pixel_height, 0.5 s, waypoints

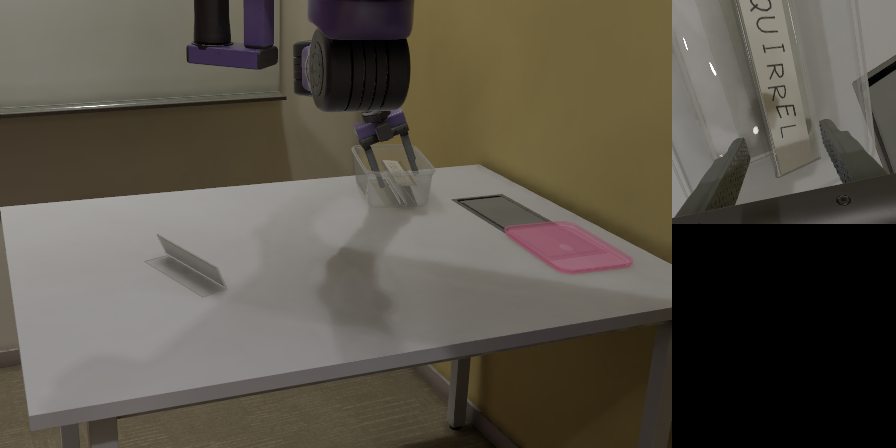R 154 577 1950, 36 93 5, 92 -36 13, 70. Camera 645, 1 34 94, 100 -3 0

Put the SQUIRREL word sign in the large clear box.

R395139158500500499500
